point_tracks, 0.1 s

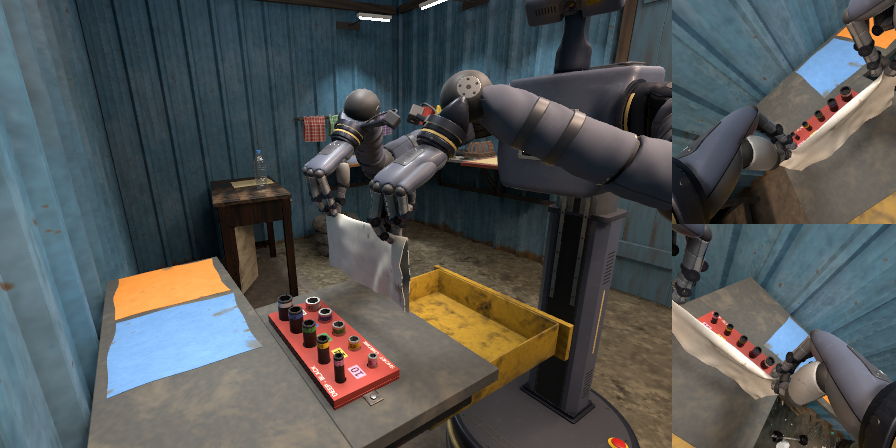R -12 -26 704, 4 96 27, -78 20 -60, 0, tips 15 30 124, 24 43 123, 7 43 124, -10 43 56, -22 42 51. L 91 13 556, 3 94 34, 93 -15 33, 0, tips 12 -44 124, 25 -49 125, 6 -57 125, -10 -43 56, -22 -42 51. Base. Camera 1207, -5 -95 -29
0: (326.4, 148.1, 0.671)
1: (333.0, 208.9, 0.710)
2: (325.0, 210.7, 0.698)
3: (0.015, 0.030, 0.124)
4: (0.024, 0.043, 0.123)
5: (0.007, 0.043, 0.124)
6: (-0.010, 0.043, 0.056)
7: (-0.022, 0.042, 0.051)
10: (394.8, 154.0, 0.515)
11: (398.6, 230.2, 0.559)
12: (387.4, 232.2, 0.552)
13: (0.012, -0.044, 0.124)
14: (0.025, -0.049, 0.125)
15: (0.006, -0.057, 0.125)
16: (-0.010, -0.043, 0.056)
17: (-0.022, -0.042, 0.051)
base: (0.000, 0.000, 0.000)

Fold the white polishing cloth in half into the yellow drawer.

0: (328.6, 149.0, 0.675)
1: (335.0, 209.5, 0.714)
2: (327.1, 211.3, 0.702)
3: (0.017, 0.050, 0.118)
4: (0.020, 0.037, 0.120)
5: (0.005, 0.037, 0.120)
7: (-0.021, 0.041, 0.051)
10: (397.2, 155.1, 0.518)
11: (400.8, 230.8, 0.562)
12: (389.6, 232.9, 0.556)
13: (0.017, -0.065, 0.115)
14: (0.020, -0.038, 0.120)
15: (0.005, -0.048, 0.120)
17: (-0.021, -0.041, 0.051)
